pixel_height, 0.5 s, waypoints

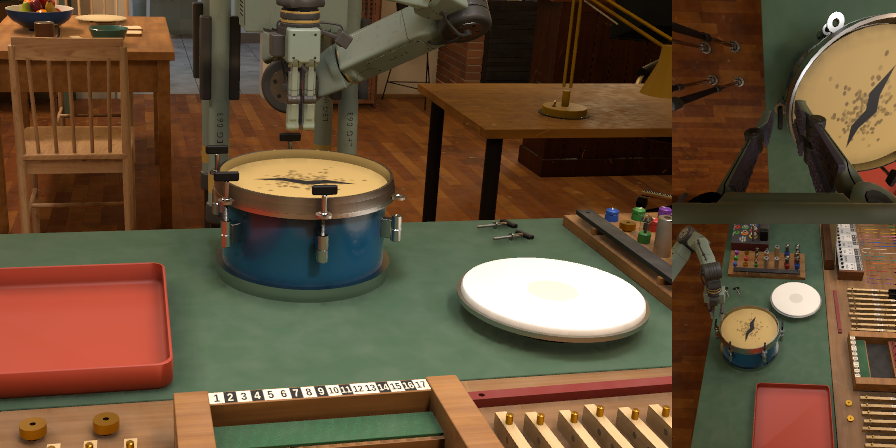R -48 344 1506, 1 100 0, 22 0 -98, 26. Base. Camera 554, 1 33 94, 100 -4 0

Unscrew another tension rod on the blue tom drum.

R290114211500501501500 B500500500
